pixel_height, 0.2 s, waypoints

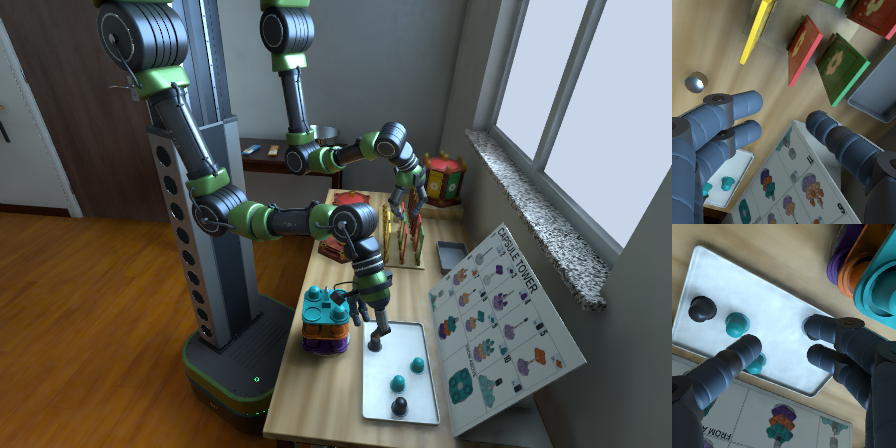R 83 569 511, 2 100 3, -49 -1 87, 31, tips 0 -25 146, 12 23 147, -12 23 147. L 229 519 909, 3 99 -12, 96 1 27, 30, tips 0 24 146, 12 -23 146, -12 -23 147. Base. Camera 722, 1 53 85, 100 -3 0

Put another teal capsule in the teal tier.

R389350109498489502499t500501500i500500500m500500500 L406212203500500500501t500500500i500500500m500500500 B500500500
